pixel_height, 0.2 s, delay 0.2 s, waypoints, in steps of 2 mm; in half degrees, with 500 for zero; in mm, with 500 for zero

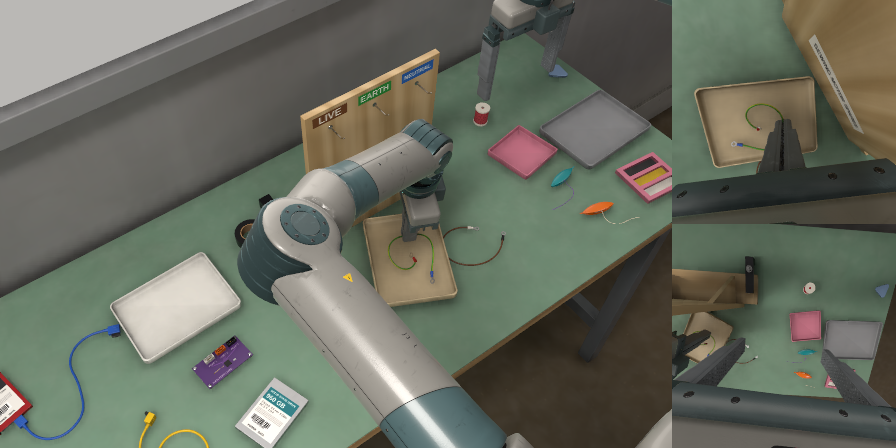R 288 831 941, 0 100 0, 87 0 50, 128. L 102 1037 763, -2 99 13, -17 -13 98, 2. Camera 1856, -2 80 60, 100 3 0

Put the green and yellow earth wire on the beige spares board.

R516076513 L406235401500500501498
